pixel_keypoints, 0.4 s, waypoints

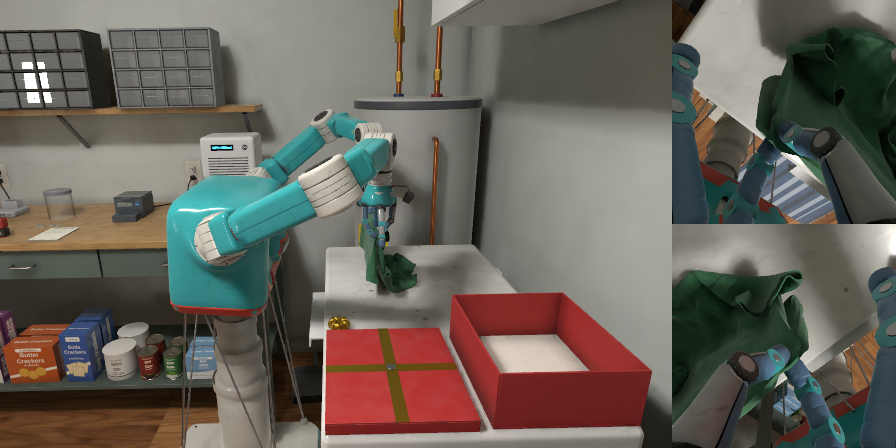R 106 23 1117, 1 96 30, -100 2 -1, 0, tips 0 -4 124, 75 0 122, 0 9 124, -76 0 122. L 100 -60 1382, 2 96 28, 100 -2 1, 0, tips 0 4 124, 75 0 122, 0 -9 124, -75 0 122. Base. Camera 529, -2 -96 -29

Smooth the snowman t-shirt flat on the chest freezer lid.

R542442500545512500537512500t500536462i500500501m500455444r500500500 L531412500t500463462i501500500m500546443r500500500 B500500501
